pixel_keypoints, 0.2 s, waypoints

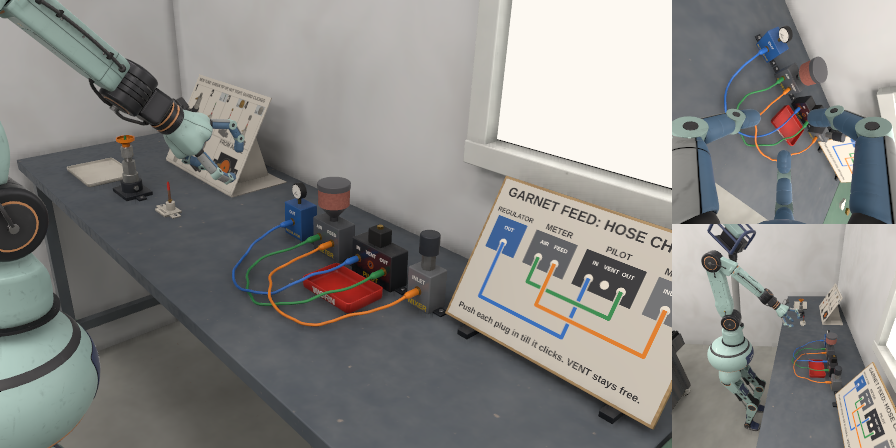R -213 -117 1248, 55 45 70, 82 -14 -55, 59, tips 0 -38 140, 32 19 139, -33 19 140. Base. Camera 1533, 0 -91 -42

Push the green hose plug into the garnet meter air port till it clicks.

done
